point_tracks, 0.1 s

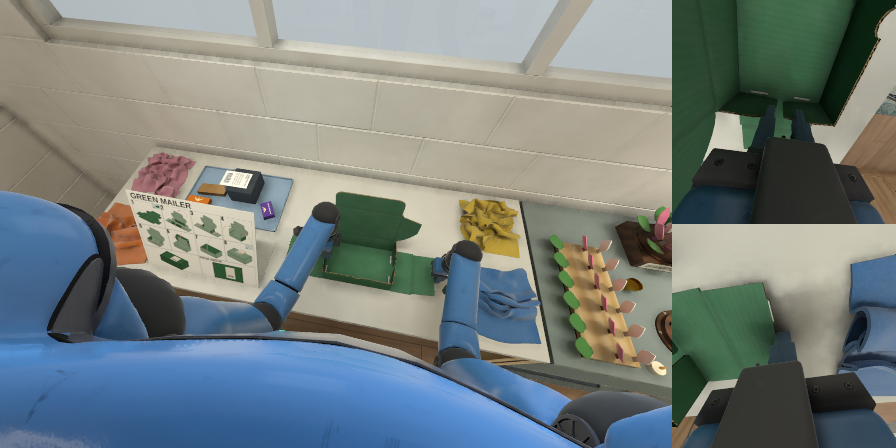R 357 192 917, -3 49 87, 98 18 -7, 0. L -30 94 903, -1 53 85, -21 83 -52, 26. Base. Head 13 60. Camera 905, 0 -50 -86
0: (450.1, 265.5, 0.813)
1: (433.2, 276.9, 0.918)
2: (438.9, 278.0, 0.916)
10: (325.7, 232.8, 0.801)
11: (324.8, 256.0, 0.891)
12: (327.8, 244.3, 0.915)
base: (0.000, 0.000, 0.000)
head: (0.235, 1.045)

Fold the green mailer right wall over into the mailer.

0: (449.9, 263.8, 0.806)
1: (432.3, 275.5, 0.911)
2: (438.0, 276.6, 0.910)
10: (325.6, 234.2, 0.809)
11: (324.7, 257.7, 0.898)
12: (327.9, 245.3, 0.924)
head: (0.232, 1.045)
